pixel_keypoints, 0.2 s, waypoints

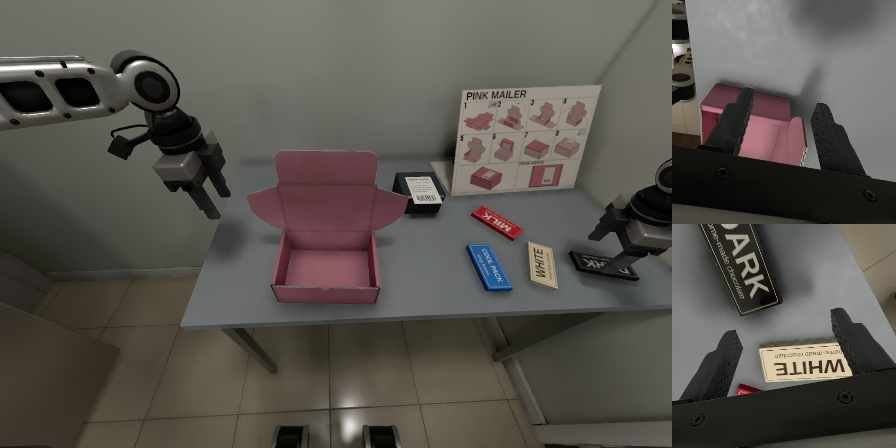R 581 60 516, 15 65 75, -34 74 -58, 78. L -227 -43 456, 7 66 75, 2 -75 66, 50. Base. Head 0 49. Camera 514, 0 -66 -75

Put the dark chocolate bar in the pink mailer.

R822487532768516525791570519 L348382501388448501375485501 B500500500
